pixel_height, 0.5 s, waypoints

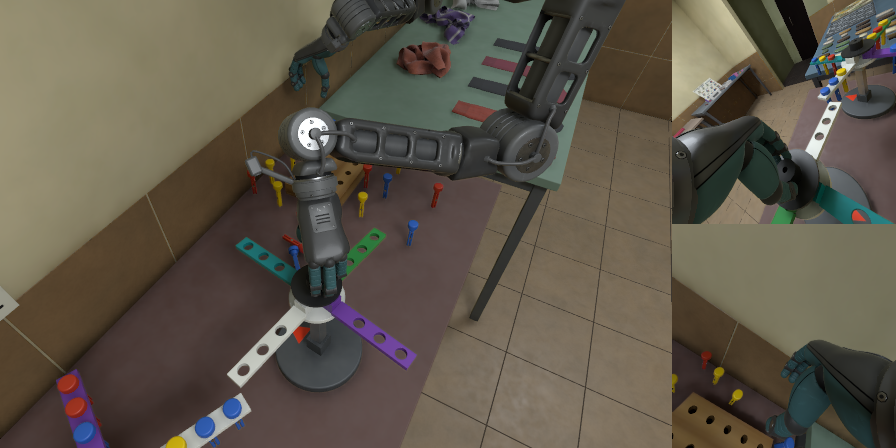R -56 549 962, 0 100 0, -88 0 48, 60, tips 15 9 124, 21 84 125, 4 84 125, -12 85 122. L -21 547 385, 0 100 0, -28 0 96, 29, tips 15 -23 124, 23 -68 126, 6 -67 125, -10 -40 66. Base. Camera 797, 1 74 67, 100 -2 0

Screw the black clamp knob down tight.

R309088248t501500500i500500500m500500500r500500500 L316277251500513500482t501482496i499507497m500508497r500500495 B500500500
